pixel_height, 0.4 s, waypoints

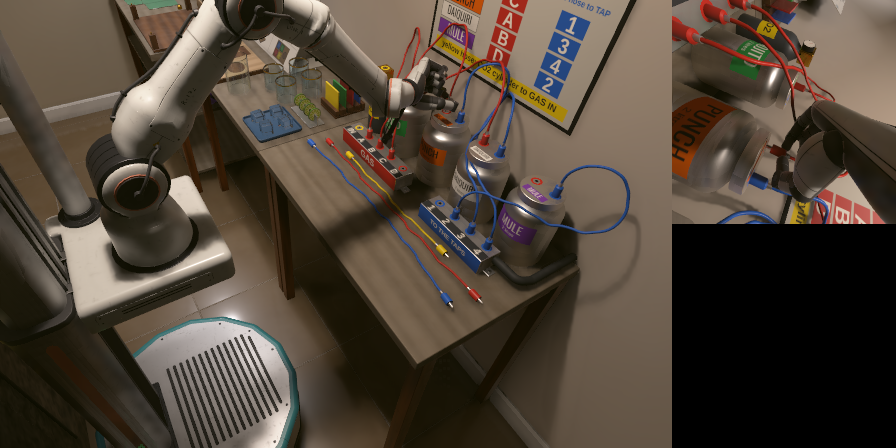R 335 624 1079, 93 31 19, -20 2 98, 3, tips 24 48 155, 26 81 156, 9 64 89, -15 62 79, -32 60 72. Base. Camera 866, 2 72 69, 100 -2 0

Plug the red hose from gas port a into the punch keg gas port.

R452099240500500500497t501511495i501491495m500500500r500500500l501499501 B500500500
